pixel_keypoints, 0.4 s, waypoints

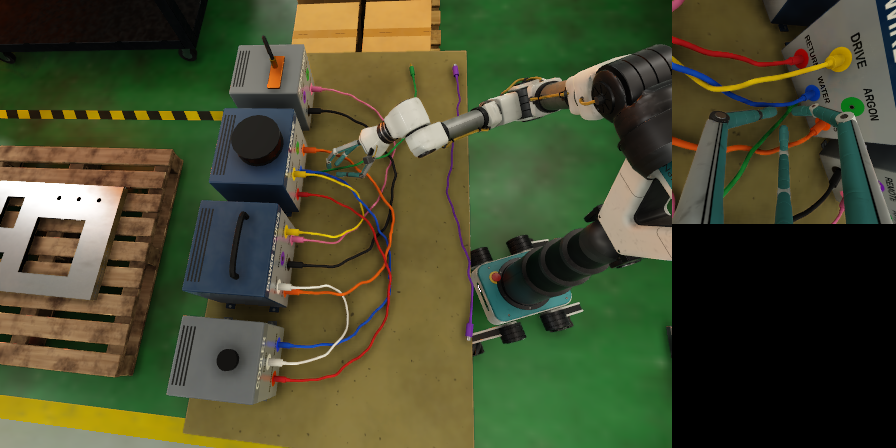R -1 -169 1149, -63 33 71, -48 -88 -3, 26, tips 0 -19 199, 17 10 199, -17 10 200. Base. Camera 1089, -12 -32 -94

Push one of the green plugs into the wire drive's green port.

R513387526495423532489408534t500502500i498498500m503499500 B500500500
